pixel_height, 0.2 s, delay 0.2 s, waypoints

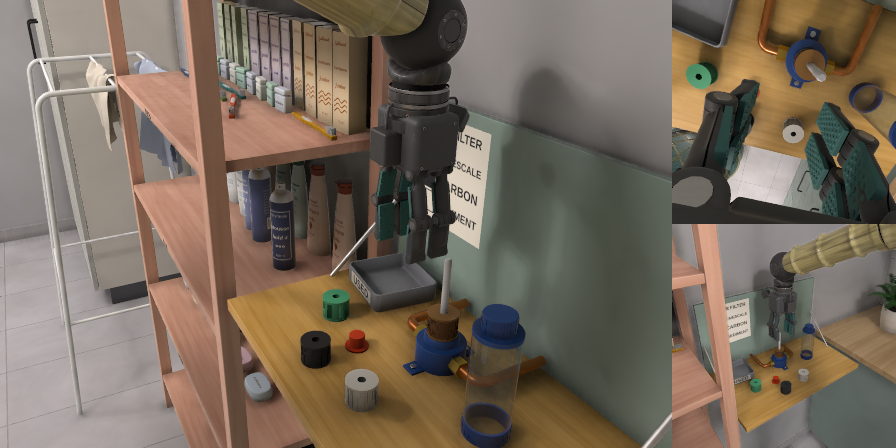R 86 302 628, 0 100 1, 45 1 -89, 54. Camera 482, 0 42 91, 100 0 0

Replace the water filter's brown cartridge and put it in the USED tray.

R444275124500500499500
